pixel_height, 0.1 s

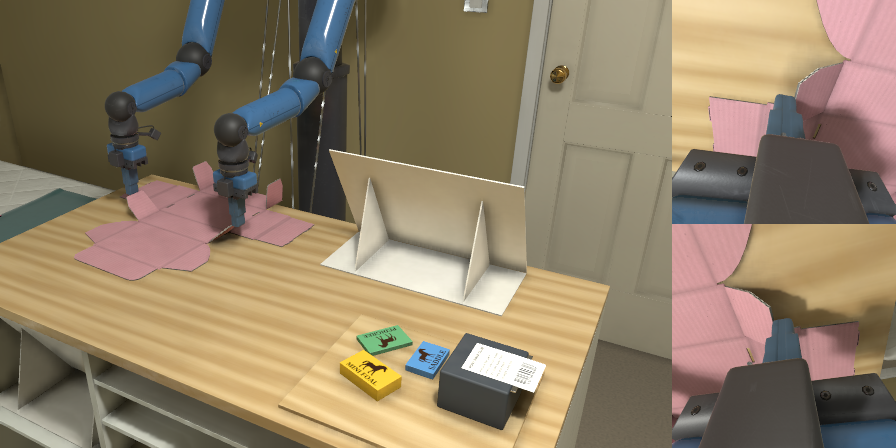R -537 676 1598, -1 100 0, -85 -1 53, 0. L -230 676 1409, 1 100 -1, -85 1 52, 0. Base. Camera 737, 0 44 90, 100 0 0

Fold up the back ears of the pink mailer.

R138185076499500499500 L228211076501500501501 B500500500
